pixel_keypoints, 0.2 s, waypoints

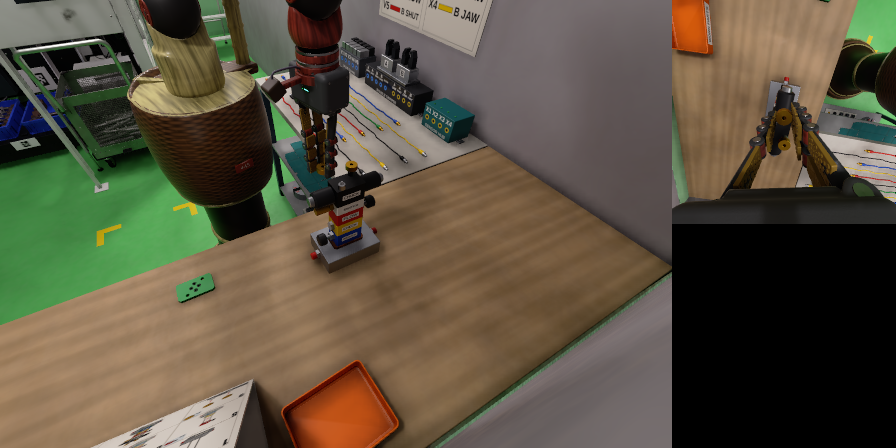R -25 -116 579, 1 67 74, -66 -55 51, 23. Base. Camera 650, 0 -67 -74

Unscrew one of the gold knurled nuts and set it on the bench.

R456343528468434527459420521 B500500500
